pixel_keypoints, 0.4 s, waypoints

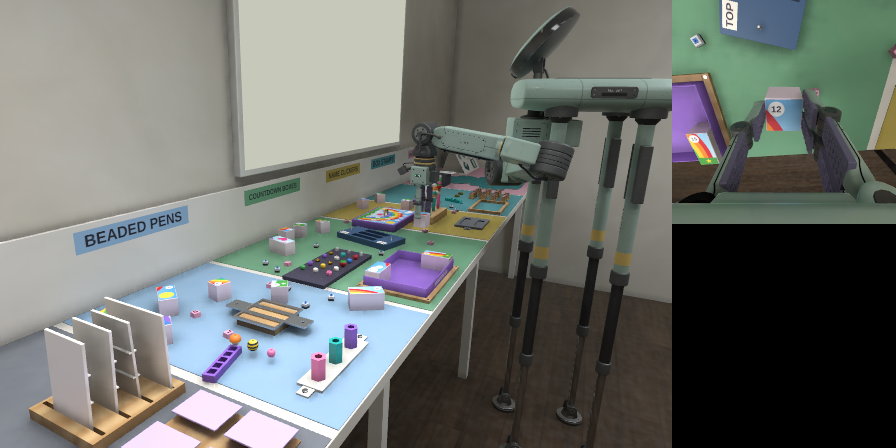R 272 -40 1457, -1 96 27, 55 -22 81, 38. Base. Camera 460, 1 -97 -26

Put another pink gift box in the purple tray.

R582439391577504393582498392 B500500500
